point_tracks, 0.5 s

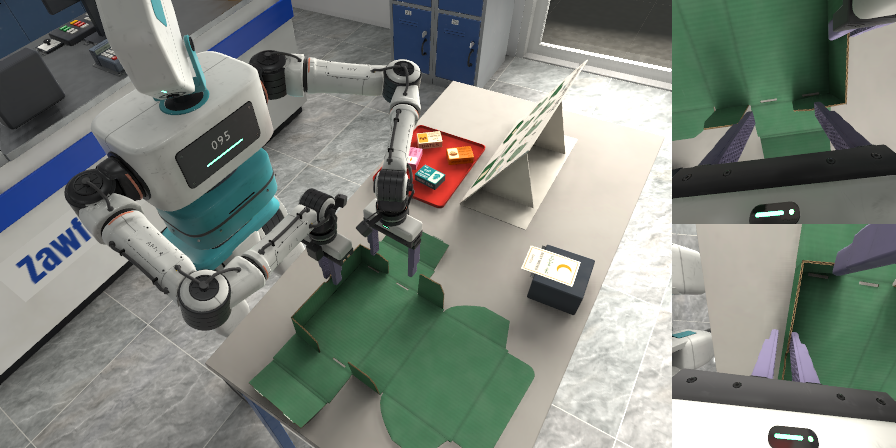R -9 129 1188, 12 64 76, 76 43 -48, 20. L 140 87 1169, 10 64 76, -77 -44 47, 100. Base. Camera 1818, -12 -65 -75
0: (324.8, 245.4, 1.098)
1: (325.3, 270.9, 1.198)
2: (337.5, 278.6, 1.179)
10: (391.5, 227.7, 1.077)
11: (372.3, 247.4, 1.197)
12: (412.8, 270.6, 1.141)
base: (0.000, 0.000, 0.000)

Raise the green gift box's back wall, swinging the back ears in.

0: (325.2, 246.6, 1.100)
1: (328.7, 273.9, 1.196)
2: (334.8, 277.7, 1.186)
10: (391.3, 228.8, 1.082)
11: (373.2, 249.2, 1.201)
12: (413.5, 271.6, 1.143)
